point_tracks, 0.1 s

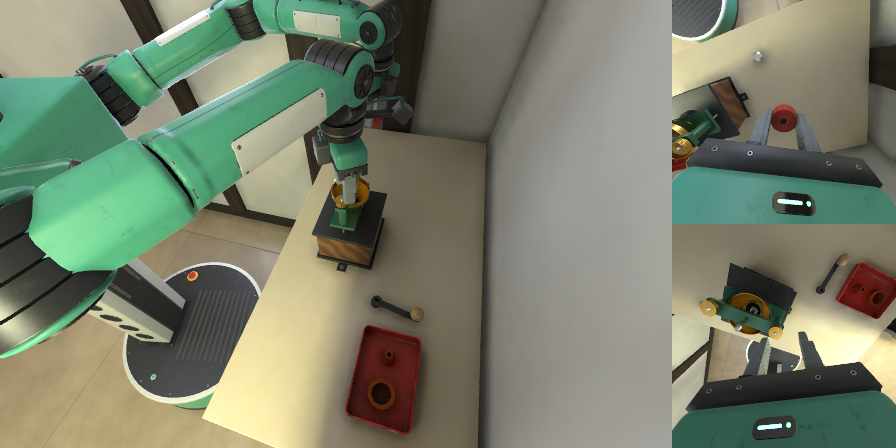R 17 -68 557, 6 61 79, 27 76 -60, 42. L 98 -269 769, 6 60 80, 71 -59 39, 35. Base. Camera 1474, -6 -60 -80
0: (341.0, 130.8, 0.462)
1: (339.5, 175.0, 0.576)
2: (349.2, 198.2, 0.538)
10: (376.0, 69.2, 0.674)
11: (380.6, 112.0, 0.780)
12: (366.4, 121.7, 0.759)
base: (0.000, 0.000, 0.000)

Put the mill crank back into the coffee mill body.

0: (355.6, 150.0, 0.450)
1: (351.4, 190.5, 0.564)
2: (357.5, 216.5, 0.527)
10: (371.0, 70.0, 0.624)
11: (375.4, 116.5, 0.728)
12: (362.7, 125.2, 0.711)
